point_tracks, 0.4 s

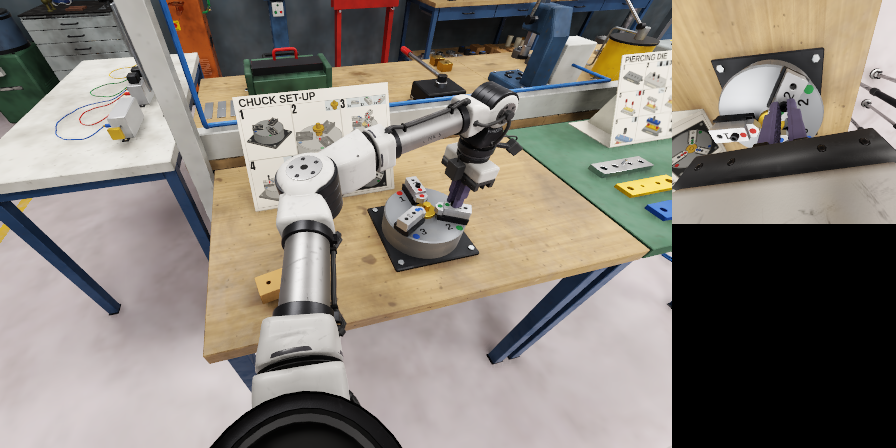R 278 -56 684, 0 69 72, 37 67 -65, 11. Base. Head -14 46. Camera 579, 0 -70 -72
0: (471.4, 154.6, 0.597)
1: (450.3, 195.0, 0.694)
2: (458.5, 203.1, 0.674)
base: (0.000, 0.000, 0.000)
head: (-0.243, 0.802)

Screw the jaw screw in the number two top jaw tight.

0: (470.8, 154.8, 0.597)
1: (455.4, 196.6, 0.690)
2: (452.4, 201.5, 0.678)
